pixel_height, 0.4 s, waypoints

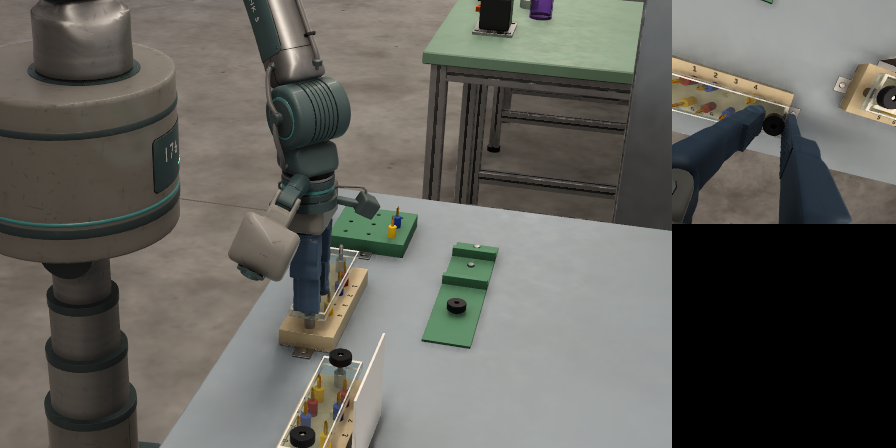R -16 684 1227, 2 100 -1, -25 -1 -97, 25. Camera 752, 1 43 91, 100 -3 0

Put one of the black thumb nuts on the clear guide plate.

R302300065501550501495
